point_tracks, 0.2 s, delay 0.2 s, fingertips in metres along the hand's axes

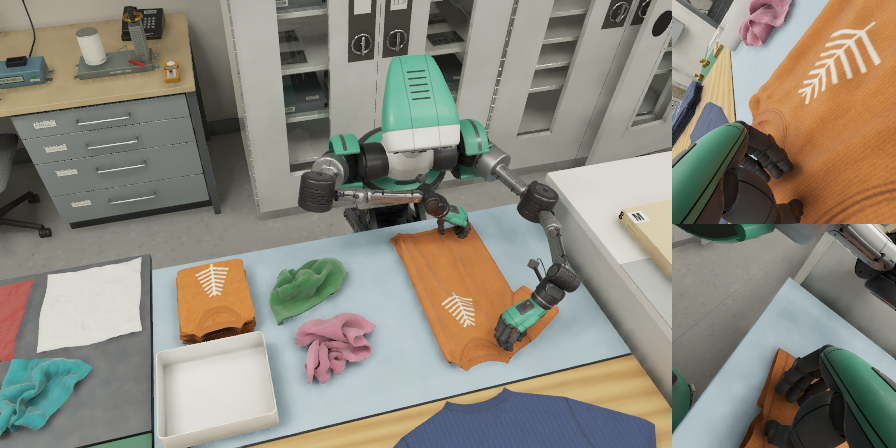R 361 20 1746, 0 66 75, 97 -18 15, 27, tips 15 27 124, 21 70 125, 4 68 125, -13 70 122, -28 72 109. L 465 306 1465, 3 84 54, 97 -15 19, 29, tips 14 -24 124, 21 -68 125, 4 -69 125, -12 -70 122, -28 -71 109. Base. Camera 2077, -1 -70 -71
0: (454.7, 203.6, 1.656)
1: (441.6, 230.8, 1.743)
2: (455.7, 228.1, 1.750)
3 thumb: (0.015, 0.027, 0.124)
4 index: (0.021, 0.070, 0.125)
5 middle: (0.004, 0.068, 0.125)
6 ring: (-0.013, 0.070, 0.122)
7 little: (-0.028, 0.072, 0.109)
10: (516.6, 303.4, 1.400)
11: (518.3, 336.0, 1.469)
12: (501.3, 339.5, 1.460)
13 thumb: (0.014, -0.024, 0.124)
14 index: (0.021, -0.068, 0.125)
15 middle: (0.004, -0.069, 0.125)
16 ring: (-0.012, -0.070, 0.122)
17 little: (-0.028, -0.071, 0.109)
base: (0.000, 0.000, 0.000)

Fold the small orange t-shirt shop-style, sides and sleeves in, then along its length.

0: (454.6, 204.8, 1.657)
1: (444.8, 231.2, 1.746)
2: (452.1, 229.8, 1.750)
3 thumb: (0.016, 0.046, 0.119)
4 index: (0.021, 0.060, 0.123)
5 middle: (0.004, 0.064, 0.124)
6 ring: (-0.013, 0.064, 0.122)
7 little: (-0.028, 0.067, 0.109)
10: (516.4, 305.0, 1.403)
11: (513.2, 338.3, 1.470)
12: (506.4, 339.8, 1.466)
13 thumb: (0.017, -0.050, 0.116)
14 index: (0.021, -0.056, 0.122)
15 middle: (0.004, -0.062, 0.123)
16 ring: (-0.012, -0.064, 0.122)
17 little: (-0.028, -0.065, 0.109)
